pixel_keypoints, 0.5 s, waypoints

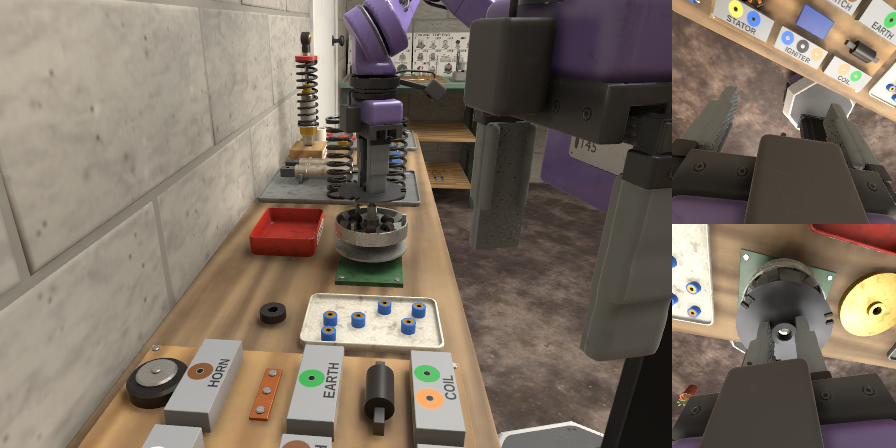R 54 -63 711, 0 92 38, -31 -36 88, 26. L 105 21 237, 1 92 38, -18 -37 91, 94. Base. Camera 352, -1 -92 -38

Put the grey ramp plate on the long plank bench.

R480330464483458482479452451 L760167497654498499794663500 B500500500
